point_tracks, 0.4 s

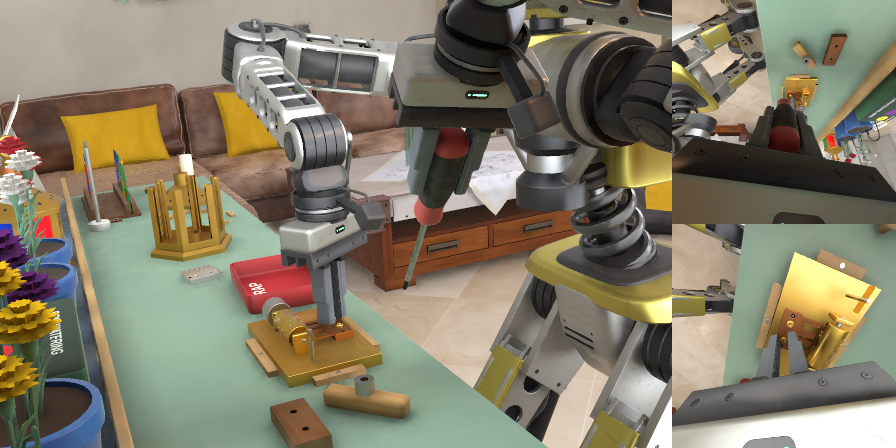R -6 106 930, 8 96 27, -59 27 -76, 13. L 90 -41 664, -13 70 71, -98 1 -18, 29. Base. Camera 388, -9 -96 -27
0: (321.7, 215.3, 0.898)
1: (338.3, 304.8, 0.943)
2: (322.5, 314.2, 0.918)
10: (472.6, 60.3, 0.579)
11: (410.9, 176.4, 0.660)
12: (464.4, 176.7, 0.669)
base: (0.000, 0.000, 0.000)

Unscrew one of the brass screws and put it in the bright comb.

0: (321.2, 215.1, 0.898)
1: (343.7, 308.2, 0.930)
2: (316.7, 310.4, 0.931)
10: (472.6, 60.2, 0.579)
11: (416.4, 176.3, 0.661)
12: (458.9, 176.5, 0.668)
